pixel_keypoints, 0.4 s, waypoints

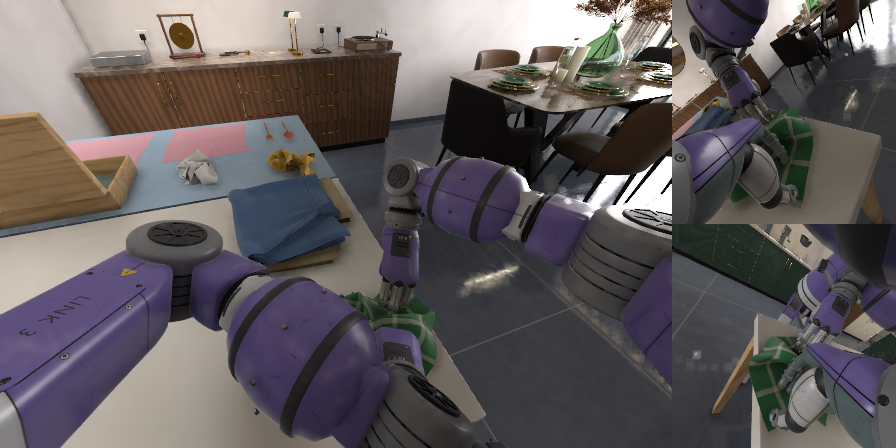R 122 136 511, 0 74 67, -20 65 -73, 31, tips 15 23 124, 21 70 125, 4 70 125, -12 70 122. L 90 237 399, 0 74 67, -17 66 -73, 31, tips 15 -24 124, 21 -69 125, 4 -69 125, -12 -70 121. Base. Head 4 42. Camera 1258, 0 -74 -67

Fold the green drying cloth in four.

R572542507561596483560609528t501521495i500488497m500494498r500493500 L571679507557741535557719479t502478494i500511497m500505498r500505500 B500500500
